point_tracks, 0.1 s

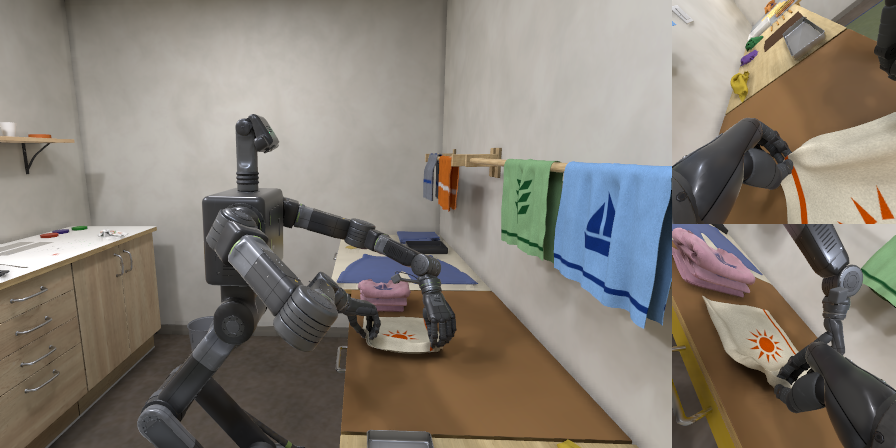R 87 319 1173, 22 94 27, 86 -32 40, 0, tips 16 42 123, 21 56 125, 4 57 125, -12 49 121, -28 53 109. L 282 340 1163, 2 99 16, -15 -16 98, 0, tips 16 -43 122, 21 -59 125, 4 -57 125, -12 -54 122, -28 -56 110. Base. Camera 1390, -1 -98 -18
0: (356.3, 295.9, 1.140)
1: (362.0, 333.8, 1.169)
2: (367.6, 330.9, 1.177)
3: (0.016, 0.042, 0.123)
4: (0.021, 0.056, 0.125)
5: (0.004, 0.057, 0.125)
6: (-0.012, 0.049, 0.121)
7: (-0.028, 0.053, 0.109)
10: (433.2, 301.1, 1.143)
11: (431.1, 339.2, 1.173)
12: (433.8, 342.2, 1.153)
13: (0.016, -0.043, 0.122)
14: (0.021, -0.059, 0.125)
15: (0.004, -0.057, 0.125)
16: (-0.012, -0.054, 0.122)
17: (-0.028, -0.056, 0.110)
base: (0.000, 0.000, 0.000)

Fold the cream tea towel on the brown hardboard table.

0: (357.7, 292.5, 1.143)
1: (362.2, 330.5, 1.172)
2: (367.6, 327.5, 1.182)
3: (0.017, 0.053, 0.119)
4: (0.020, 0.048, 0.122)
5: (0.004, 0.053, 0.124)
10: (433.0, 294.6, 1.147)
11: (430.8, 332.7, 1.177)
12: (433.5, 335.7, 1.157)
13: (0.017, -0.055, 0.118)
14: (0.020, -0.048, 0.121)
15: (0.004, -0.053, 0.123)
16: (-0.012, -0.053, 0.122)
17: (-0.028, -0.055, 0.110)
